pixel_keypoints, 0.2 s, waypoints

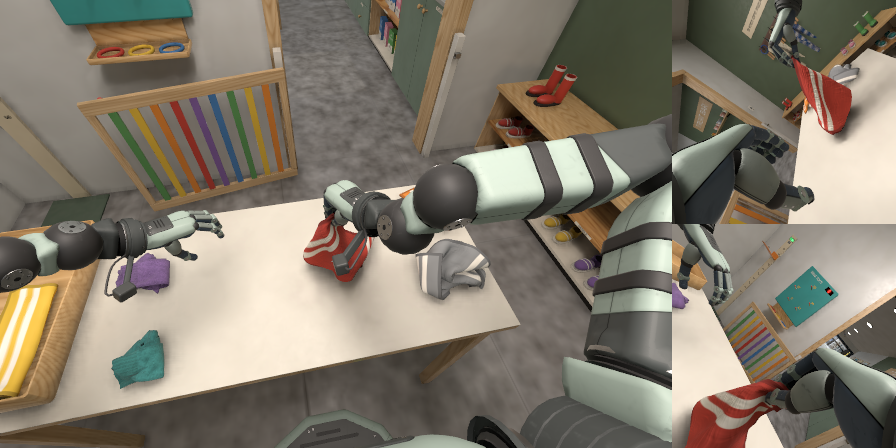R -6 -13 553, -19 34 92, -50 -84 21, 0, tips 13 30 106, 18 44 106, 4 42 107, -11 39 102. L -257 40 592, 26 39 88, -72 69 -10, 53, tips 13 -6 105, 18 -72 106, 4 -72 105, -11 -72 102. Base. Head -10 52. Camera 693, 0 -61 -79

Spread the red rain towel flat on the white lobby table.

R477411349470477378464462379t503534482i497480490m501487492r500500500 L322492500t500500500i500500500m500500500r500500500 B500499500 E501500
